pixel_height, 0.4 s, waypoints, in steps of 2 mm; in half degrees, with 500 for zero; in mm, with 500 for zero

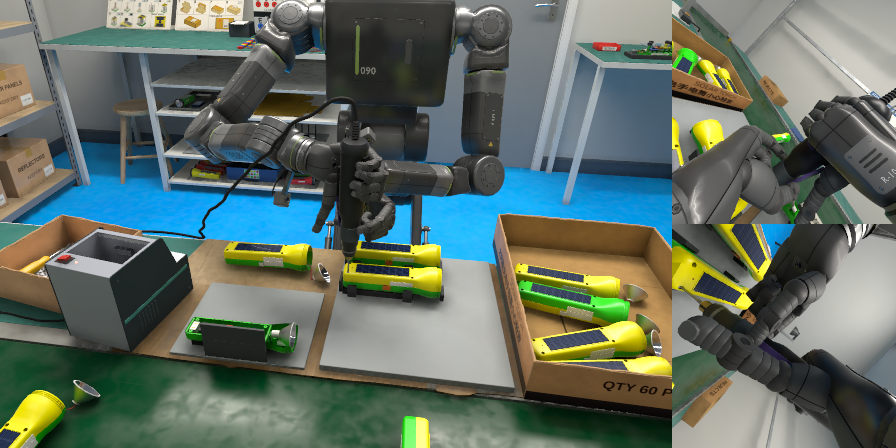R 58 343 669, 38 8 -92, 92 11 39, 13, tips 122 5 23, 20 36 83, 5 31 82, -14 37 82, -28 34 81. L 29 421 730, -61 5 -79, -79 -3 61, 18, tips 17 -24 124, 18 -69 125, 6 -45 63, -10 -41 57, -22 -41 51. Camera 1322, 0 50 87, 100 -1 0

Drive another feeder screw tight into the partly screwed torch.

R371199491498499499503t499495509i500498493m500499495r499501495l500498495 L354224450500500500493t500503500i500497500m500501501r500500501l501501500
